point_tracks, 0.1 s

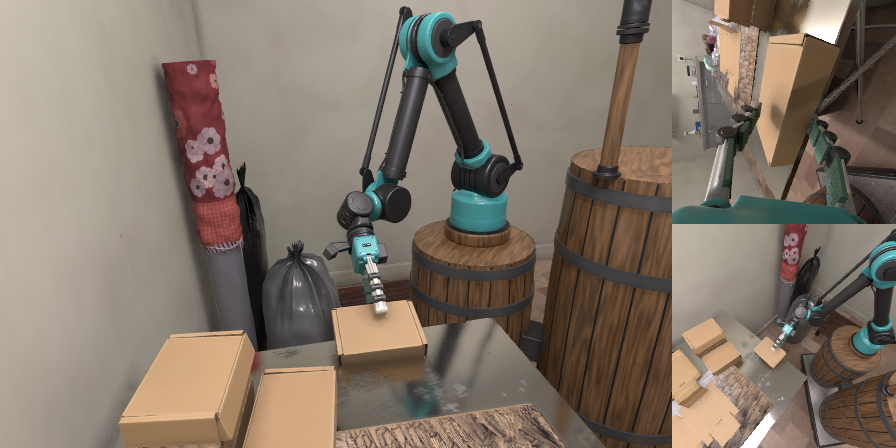R 86 181 842, 16 82 -54, -3 55 83, 66. Camera 535, -7 -93 -37
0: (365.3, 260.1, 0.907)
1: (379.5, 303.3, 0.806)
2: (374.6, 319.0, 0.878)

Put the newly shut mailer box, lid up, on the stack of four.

0: (365.5, 252.8, 0.894)
1: (379.3, 297.7, 0.801)
2: (375.5, 310.5, 0.856)
